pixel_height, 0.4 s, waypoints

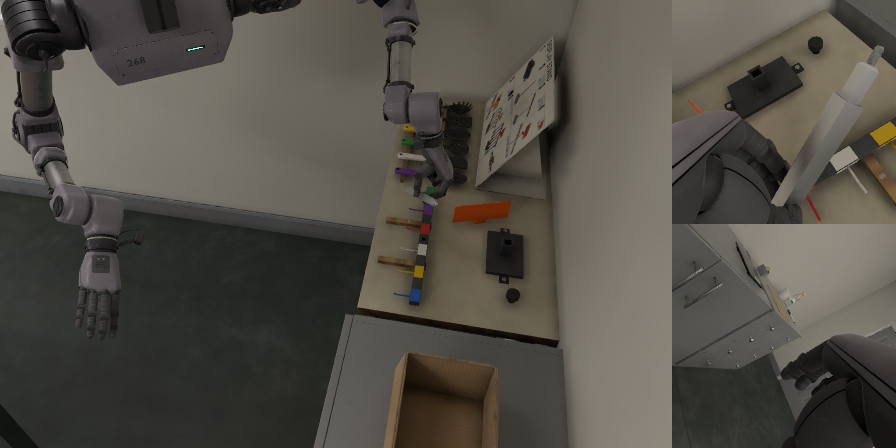R -495 1033 720, -23 85 -47, 42 -35 -84, 96, tips 15 -12 123, 26 105 124, 5 106 125, -16 106 122, -40 102 103. L 198 1012 1066, -45 89 -10, -88 -42 23, 10, tips 15 -37 122, 22 -62 125, 5 -61 124, -12 -43 56, -28 -40 51. Base. Camera 1148, -1 72 69, 100 1 0

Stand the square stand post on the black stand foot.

R104318115 L464196171459478531490t504469484i498520492m500516492r500500500l500500500
